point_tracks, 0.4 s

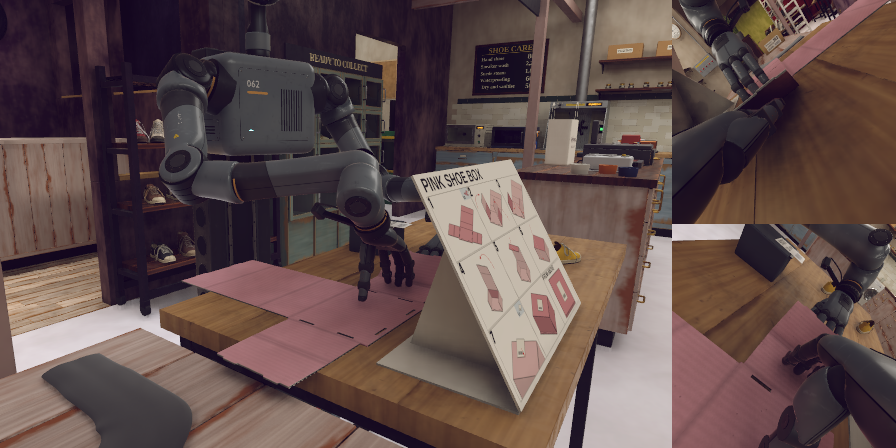R 84 120 885, -1 98 19, 58 -15 80, 96, tips 17 -13 122, 29 106 123, 6 106 125, -18 107 121. L 222 137 1051, -14 99 4, 54 4 84, 25, tips 58 -103 74, 33 -138 102, 6 -152 103, -22 -144 97. Base. Camera 1119, 1 -98 -20
0: (379.8, 224.4, 0.862)
1: (362.3, 293.3, 0.838)
2: (392.3, 277.7, 0.932)
3: (0.017, -0.013, 0.122)
4: (0.029, 0.106, 0.123)
5: (0.006, 0.106, 0.125)
6: (-0.018, 0.107, 0.121)
10: (438.7, 230.8, 1.046)
11: (434.7, 281.6, 1.070)
12: (427.6, 283.0, 1.032)
13: (0.058, -0.103, 0.074)
14: (0.033, -0.138, 0.102)
15: (0.006, -0.152, 0.103)
16: (-0.022, -0.144, 0.097)
base: (0.000, 0.000, 0.000)

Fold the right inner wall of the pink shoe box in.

0: (381.5, 216.3, 0.863)
1: (362.7, 284.4, 0.837)
2: (392.5, 271.3, 0.931)
4: (0.029, 0.106, 0.124)
5: (0.006, 0.108, 0.126)
10: (438.2, 230.5, 1.043)
11: (434.5, 281.5, 1.068)
12: (426.7, 282.9, 1.027)
13: (0.059, -0.103, 0.074)
14: (0.034, -0.143, 0.095)
15: (0.006, -0.157, 0.095)
16: (-0.022, -0.144, 0.098)
